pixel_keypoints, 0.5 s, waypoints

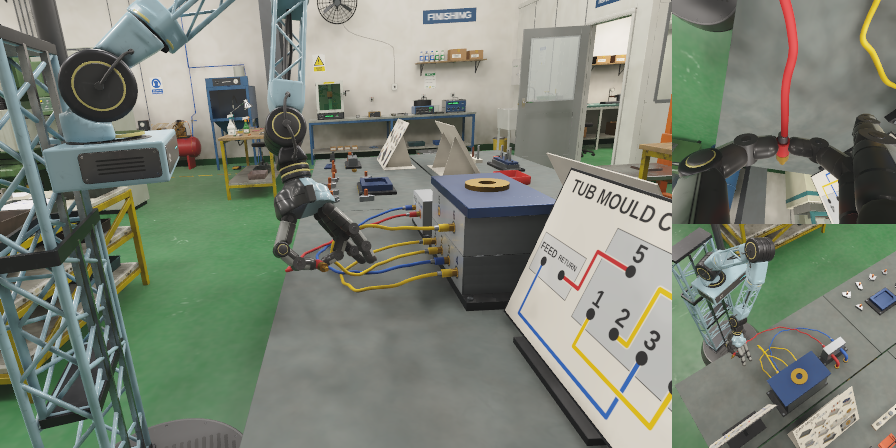R -30 84 825, 26 96 -8, 91 -22 35, 10, tips 0 -19 156, 30 102 174, 0 14 159, -30 94 176. Camera 457, -5 -95 -30

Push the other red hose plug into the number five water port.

R486446577505525591510521593t500520488i500505497m500467476r500500500
